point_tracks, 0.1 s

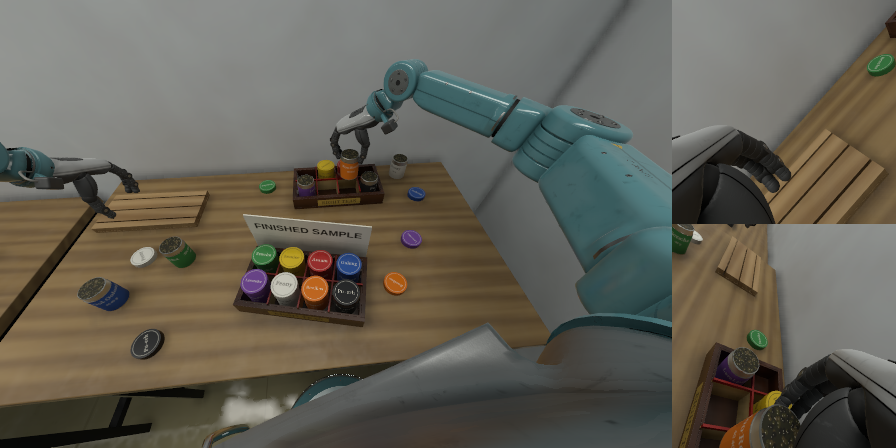R 37 -185 609, 1 60 80, -91 -33 26, 46, tips 15 16 124, 21 77 125, 4 77 125. L -500 -56 521, 0 62 78, -4 78 -62, 65, tips 15 -7 125, 22 -87 125, 4 -86 125. Base. Head -20 51. Camera 516, 0 -62 -78
0: (350.6, 111.1, 0.513)
1: (360.0, 158.2, 0.601)
2: (337.5, 152.2, 0.618)
3: (0.015, 0.016, 0.124)
4: (0.021, 0.077, 0.125)
5: (0.004, 0.077, 0.125)
10: (72.6, 154.4, 0.427)
11: (107.9, 212.6, 0.494)
12: (131.1, 186.6, 0.547)
13: (0.015, -0.007, 0.125)
14: (0.022, -0.087, 0.125)
15: (0.004, -0.086, 0.125)
base: (0.000, 0.000, 0.000)
head: (-0.352, 0.898)

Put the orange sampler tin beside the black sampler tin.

0: (350.5, 112.3, 0.515)
1: (357.2, 158.3, 0.605)
2: (340.0, 153.6, 0.618)
3: (0.015, 0.024, 0.123)
4: (0.021, 0.071, 0.124)
5: (0.004, 0.075, 0.125)
10: (72.7, 154.4, 0.427)
11: (107.9, 212.7, 0.494)
12: (131.2, 186.6, 0.547)
